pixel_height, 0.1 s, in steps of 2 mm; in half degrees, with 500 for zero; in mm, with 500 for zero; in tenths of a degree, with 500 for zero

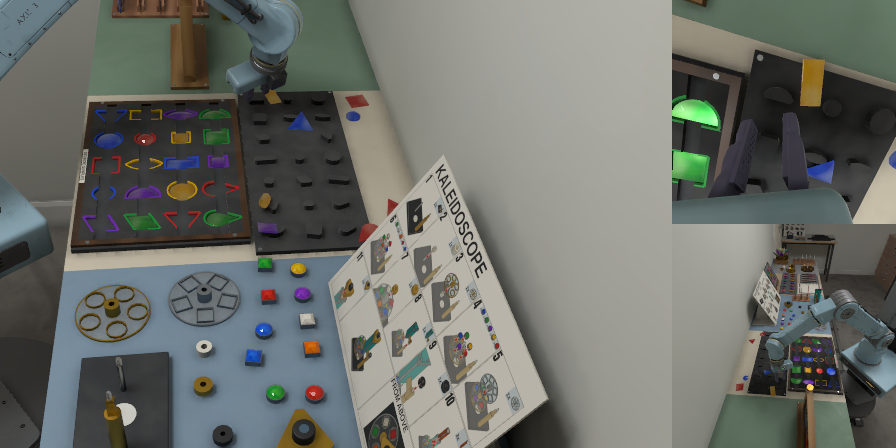R -75 816 1262, -12 92 38, 80 -14 58, 26. Base. Camera 1672, 6 68 73, 100 -8 0

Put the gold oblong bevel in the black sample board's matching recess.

R274080425504519515500
